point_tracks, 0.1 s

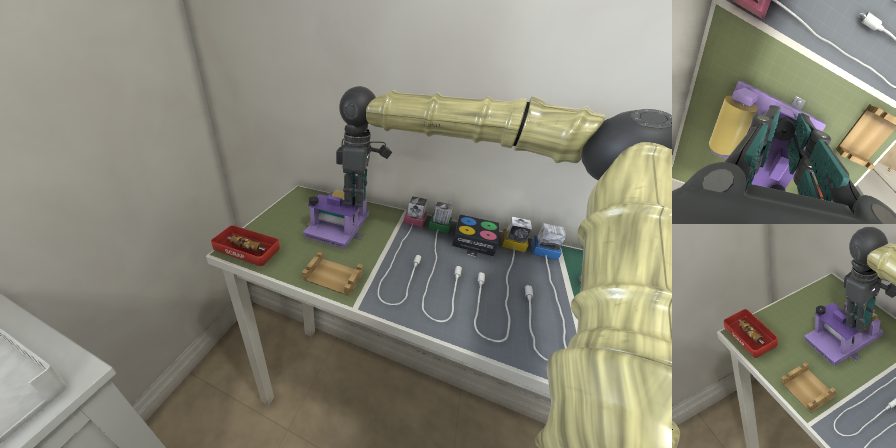R 52 -75 792, 0 83 56, -26 54 -80, 23. Base. Head -25 34. Camera 496, 0 -83 -56
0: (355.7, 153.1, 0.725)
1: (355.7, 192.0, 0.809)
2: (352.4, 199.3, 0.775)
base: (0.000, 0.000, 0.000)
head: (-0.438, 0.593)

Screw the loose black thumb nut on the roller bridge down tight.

0: (355.6, 152.9, 0.725)
1: (355.9, 190.9, 0.814)
2: (351.8, 200.3, 0.770)
head: (-0.436, 0.594)
